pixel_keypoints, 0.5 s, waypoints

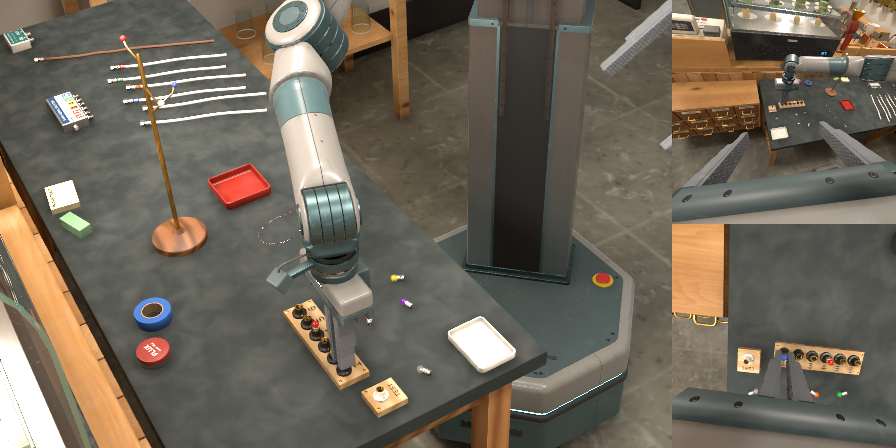R 10 188 1430, 7 77 63, -45 -54 71, 10. L 375 -148 1225, -67 62 40, -37 -75 55, 128. Camera 1898, -8 -77 -64

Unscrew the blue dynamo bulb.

R498603499512698503496690496 L872217500772259500836382500
